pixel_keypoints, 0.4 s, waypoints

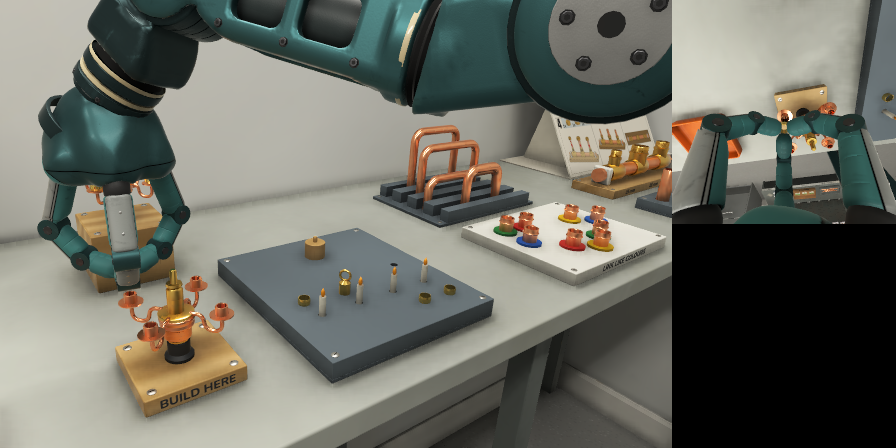R -180 46 442, -3 93 36, 100 6 -7, 9, tips 0 -12 136, 11 6 136, -11 6 136. Camera 286, 4 -93 -36

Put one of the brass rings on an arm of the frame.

R276378503280582500302584502t500503499i497498497m503497497
